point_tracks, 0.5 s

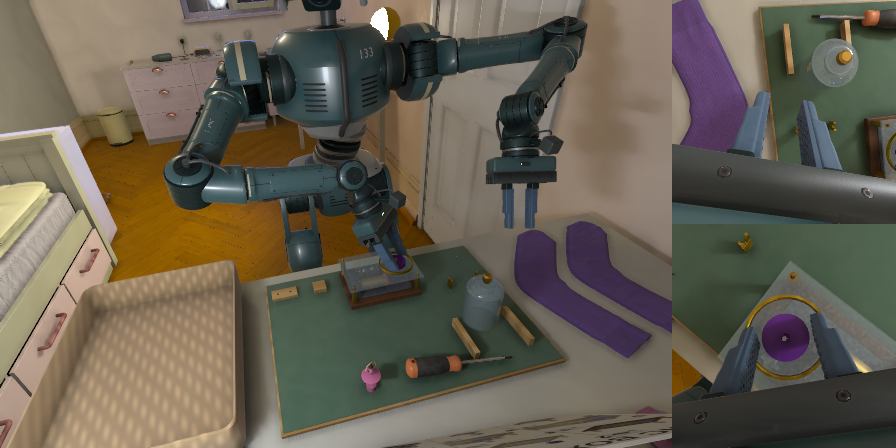R 131 73 807, 50 82 27, -45 51 -73, 47. L 347 -4 707, 2 100 6, -99 1 10, 26. Base. Camera 590, -7 -84 -55
0: (369.3, 210.6, 0.775)
1: (400.5, 248.1, 0.832)
2: (390.4, 266.0, 0.783)
10: (519.2, 157.0, 0.700)
11: (505.6, 221.1, 0.710)
12: (531.1, 220.8, 0.705)
base: (0.000, 0.000, 0.000)

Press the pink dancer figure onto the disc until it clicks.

0: (368.8, 206.1, 0.768)
1: (400.3, 244.4, 0.824)
2: (390.4, 261.6, 0.777)
10: (516.5, 158.9, 0.695)
11: (502.9, 223.2, 0.705)
12: (527.4, 223.2, 0.700)
